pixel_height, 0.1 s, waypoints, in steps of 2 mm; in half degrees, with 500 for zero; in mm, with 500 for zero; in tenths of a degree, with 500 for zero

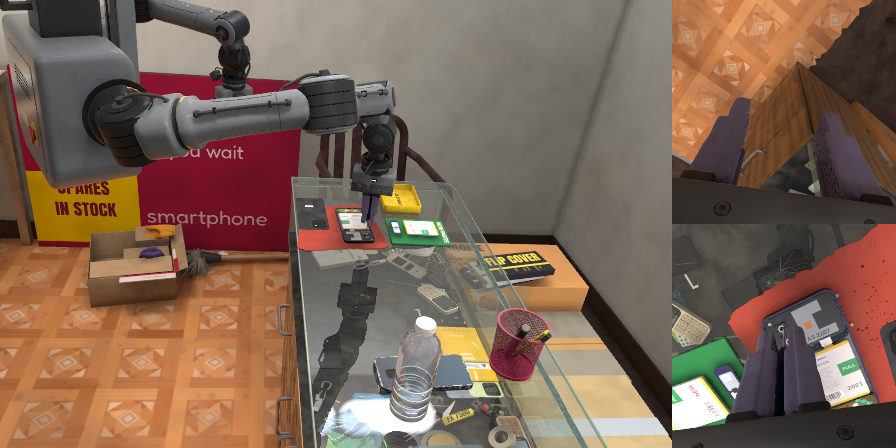R 141 692 1245, 0 100 0, -99 0 14, 9. L -235 662 1649, 0 100 0, 83 0 56, 50. Base. Camera 1723, 5 50 87, 100 -9 0

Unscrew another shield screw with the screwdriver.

R370216516500556500491 L233127531 B500500500
